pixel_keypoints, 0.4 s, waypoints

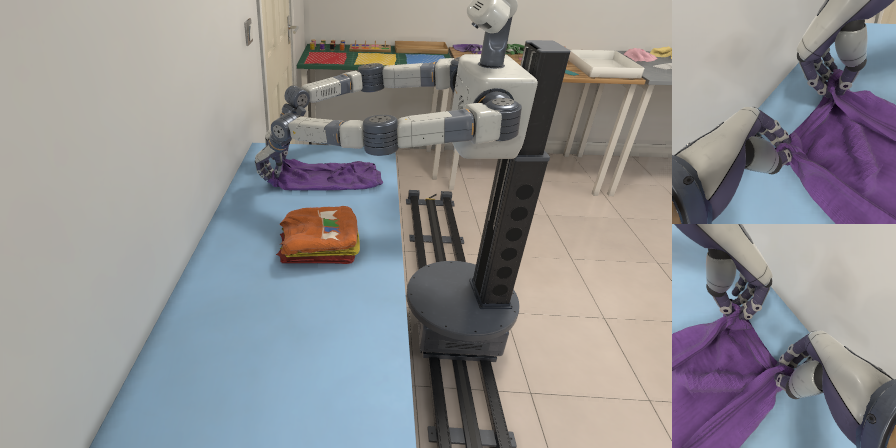R -200 -244 1766, 16 87 46, -93 29 -23, 2, tips 16 40 123, 21 56 125, 4 58 124, -12 54 122, -28 56 110. L -209 -170 1657, 16 78 60, 89 15 -43, 0, tips 15 -41 123, 21 -57 125, 4 -56 124, -12 -52 121, -28 -54 109. Base. Camera 816, 1 -84 -55

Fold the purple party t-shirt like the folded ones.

R439345494448392494444392495t500503499i500499500m500498500r500500500l500500500 L431371494441417495438417492t500498499i500504499m500500500r500501500l500501500 B500500500
